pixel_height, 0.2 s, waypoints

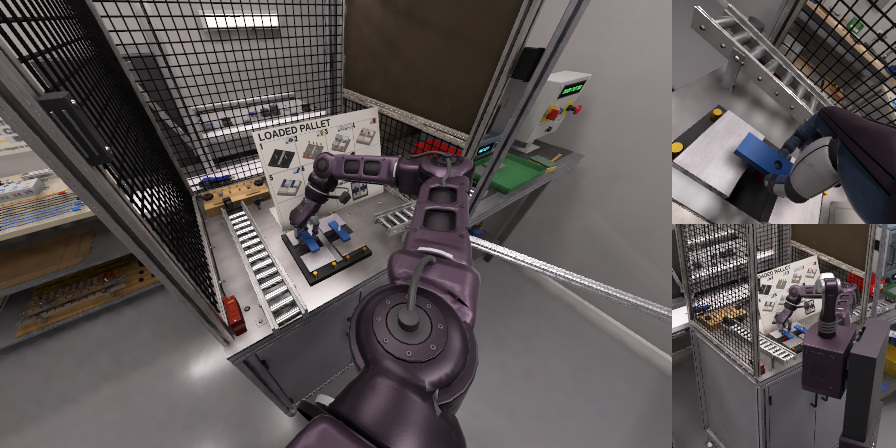R -78 452 423, 8 99 -7, -85 4 -52, 11, tips 13 23 104, 13 54 105, 5 38 53, -8 36 47, -19 35 43. Base. Head -60 43. Camera 515, 0 68 73, 100 0 0

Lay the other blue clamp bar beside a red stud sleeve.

R307239059500500500489t501514496i502486495r500500500l500500501 B500500500
